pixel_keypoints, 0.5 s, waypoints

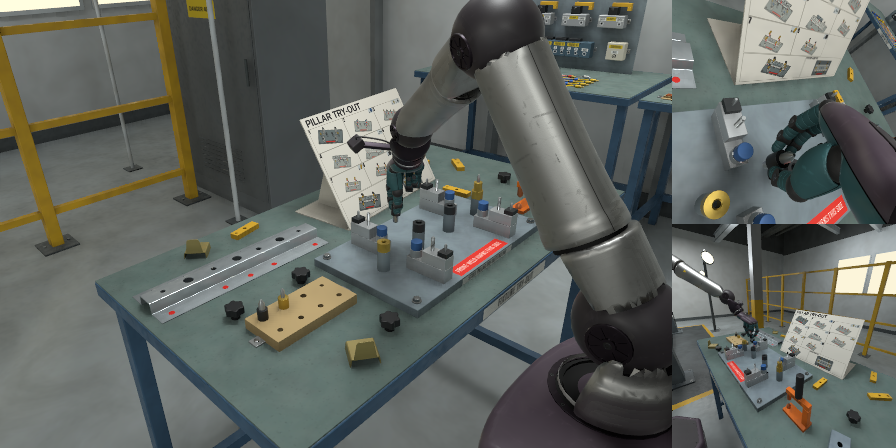R 129 -38 1122, 3 90 44, 1 -44 90, 13, tips 14 32 124, 23 60 125, 6 59 125, -10 43 56, -22 42 51. Base. Camera 591, -4 -89 -45

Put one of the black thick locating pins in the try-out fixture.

R612363571609442574607437563t501514496i499493497m500493497r500500500l500500500 B500500500
